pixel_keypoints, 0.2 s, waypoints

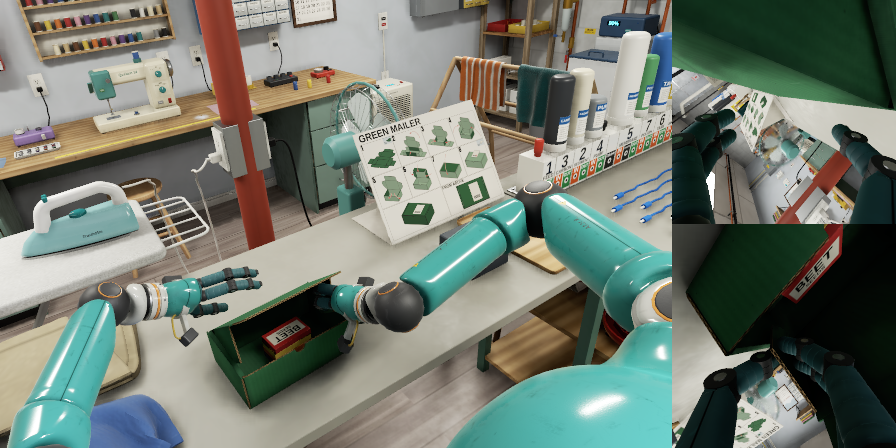R -14 147 900, -45 11 88, -84 -38 -38, 0, tips 0 -8 144, 12 1 144, -12 15 146. L -187 131 887, 70 3 71, -61 54 58, 100, tips 0 59 145, 12 -57 147, -12 -58 147. Base. Camera 674, -9 -86 -49

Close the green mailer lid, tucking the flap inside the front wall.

R523619502496618502487613502t500517491i500477485m500487495 L341612504385625505417580502t500500500i500500500m500500500
